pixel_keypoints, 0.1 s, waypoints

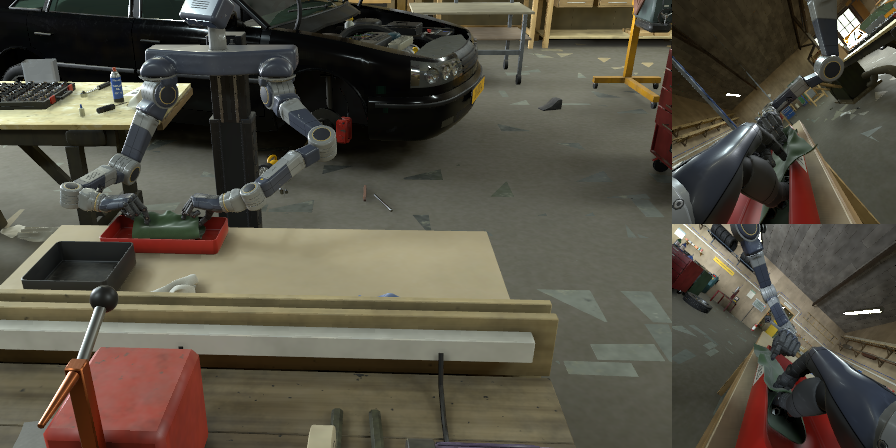R -609 -11 2098, 64 72 27, 76 -57 -31, 0, tips 16 37 126, 23 52 126, 9 51 127, -10 43 56, -22 42 51. L -466 -12 2105, -60 71 38, 79 60 13, 18, tips 14 -23 125, 15 -68 126, 7 -43 74, -10 -40 66, -21 -39 60. Base. Camera 1744, -1 -90 -43

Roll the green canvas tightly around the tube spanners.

R282452500306497501312490499t501529488i497488495m496486492r500500500l500500500 L376456500359498500352491501t501492500i500507500m499500500r500500500l500500499 B499500500
